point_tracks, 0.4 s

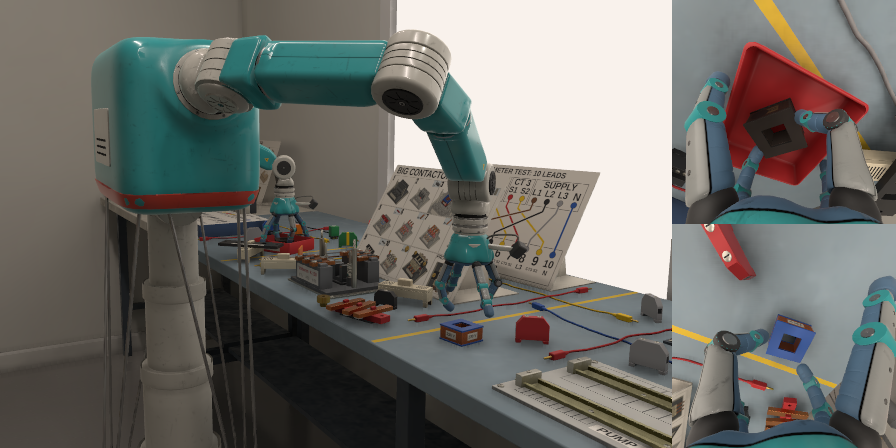R 230 140 1167, 0 99 15, -99 2 -17, 48, tips 0 -31 123, 96 0 109, 0 30 123, -90 0 114. L -151 45 1978, 1 99 16, 57 13 -81, 54, tips 0 24 122, 76 0 122, 0 -43 123, -76 0 122. Base. Camera 381, 0 -99 -15
0: (468.8, 235.2, 1.149)
1: (484.8, 301.9, 1.173)
2: (448.0, 303.5, 1.162)
3: (0.000, -0.031, 0.123)
4: (0.096, 0.000, 0.109)
5: (0.000, 0.030, 0.123)
6: (-0.090, 0.000, 0.114)
10: (283.5, 197.9, 1.958)
11: (290.6, 239.9, 1.948)
12: (278.0, 236.2, 2.008)
13: (0.000, 0.024, 0.122)
14: (0.076, 0.000, 0.122)
15: (0.000, -0.043, 0.123)
16: (-0.076, 0.000, 0.122)
base: (0.000, 0.000, 0.000)

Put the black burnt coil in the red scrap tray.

0: (468.8, 235.2, 1.149)
1: (484.7, 301.9, 1.173)
2: (448.0, 303.5, 1.161)
6: (-0.094, 0.000, 0.110)
10: (283.4, 197.7, 1.957)
11: (291.1, 239.8, 1.944)
12: (277.5, 235.9, 2.009)
13: (0.000, 0.031, 0.122)
14: (0.076, 0.000, 0.121)
15: (0.000, -0.051, 0.123)
16: (-0.076, 0.000, 0.121)
